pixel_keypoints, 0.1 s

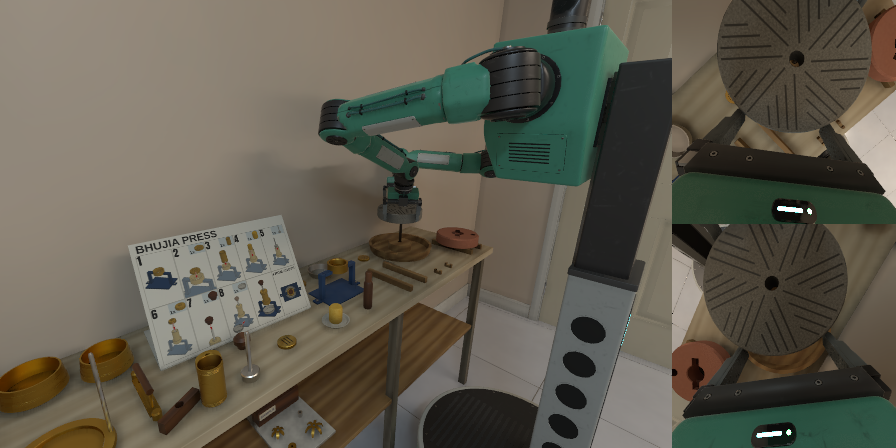R 272 -81 1426, -4 100 -4, -99 -4 14, 110. L 250 -26 1270, 4 82 58, 99 4 -12, 110. Base. Camera 550, 0 -95 -30

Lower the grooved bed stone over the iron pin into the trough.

R565430516580471510549469515 L565444530580483530547481537 B500500500
